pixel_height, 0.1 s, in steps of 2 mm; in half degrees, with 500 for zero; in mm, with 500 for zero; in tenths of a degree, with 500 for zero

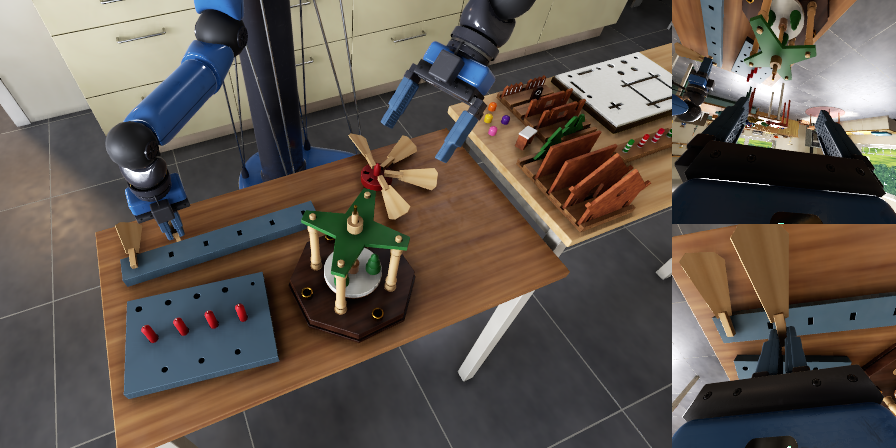R -327 699 525, 0 100 0, 90 0 43, 11. L 116 437 500, -50 72 -47, 69 0 -73, 94. Base. Camera 1512, -1 79 61, 100 1 0

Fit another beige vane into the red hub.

R195216411500487500489 L416134538 B500500500
